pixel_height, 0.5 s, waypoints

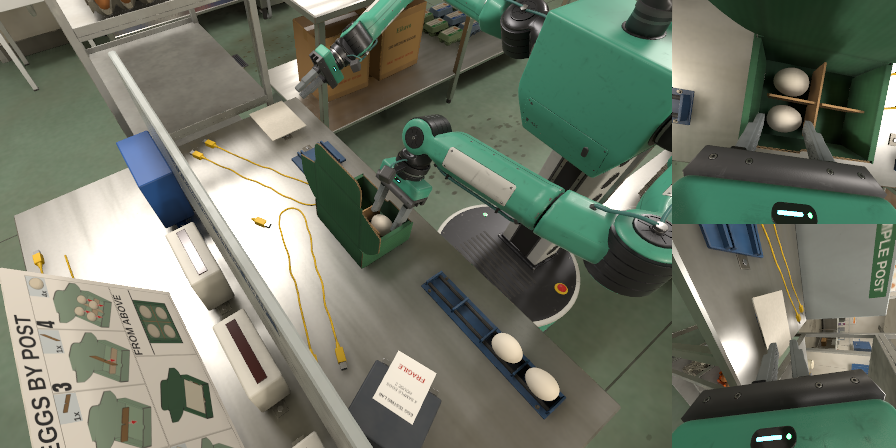R -108 640 936, -75 42 -51, -35 -91 -23, 17. L 100 672 511, -30 93 -21, -57 0 82, 57. Base. Camera 726, -2 81 59, 100 2 0

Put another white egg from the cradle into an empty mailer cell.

R301090086 L405215107500500500506 B500500500
